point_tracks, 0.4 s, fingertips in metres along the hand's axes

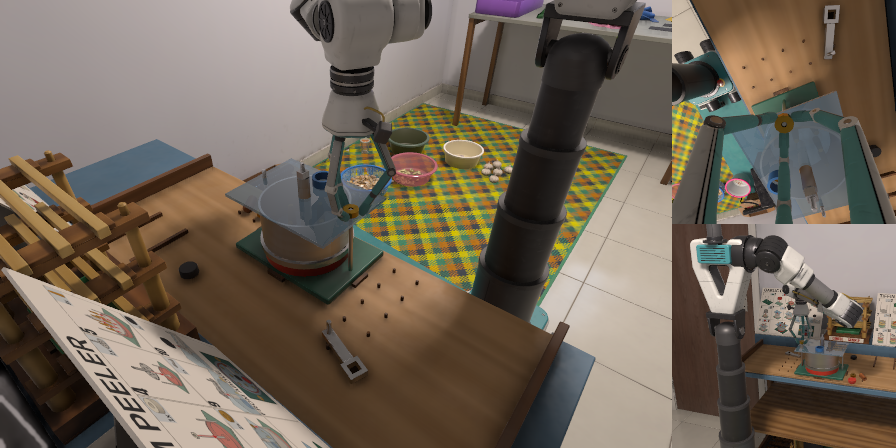R 25 -24 697, 2 80 60, -100 0 3, 22, tips 0 -17 198, 15 9 199, -15 9 199. Base. Camera 567, -2 -80 -60
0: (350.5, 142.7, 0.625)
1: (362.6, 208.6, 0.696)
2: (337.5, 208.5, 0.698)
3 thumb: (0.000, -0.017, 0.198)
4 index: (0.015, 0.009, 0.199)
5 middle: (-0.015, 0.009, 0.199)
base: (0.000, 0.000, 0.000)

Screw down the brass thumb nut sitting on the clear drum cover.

0: (350.6, 142.5, 0.624)
1: (357.6, 211.4, 0.689)
2: (342.9, 205.4, 0.704)
3 thumb: (0.000, -0.017, 0.199)
4 index: (0.016, 0.009, 0.199)
5 middle: (-0.016, 0.009, 0.199)
